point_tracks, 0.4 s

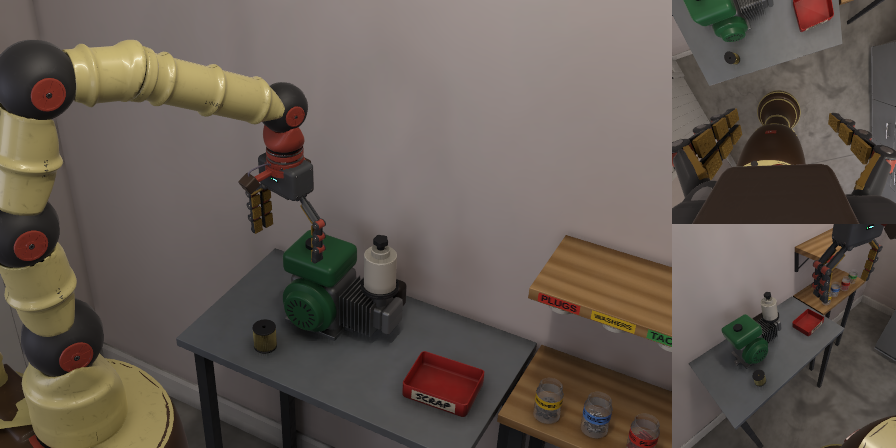R -85 37 1693, 1 82 57, 71 40 -58, 132. Camera 1483, -1 -82 -57
0: (285.6, 187.4, 1.624)
1: (260.2, 226.6, 1.737)
2: (317.6, 261.1, 1.648)

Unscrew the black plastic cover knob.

0: (288.4, 184.5, 1.631)
1: (270.3, 228.1, 1.732)
2: (312.1, 253.4, 1.666)
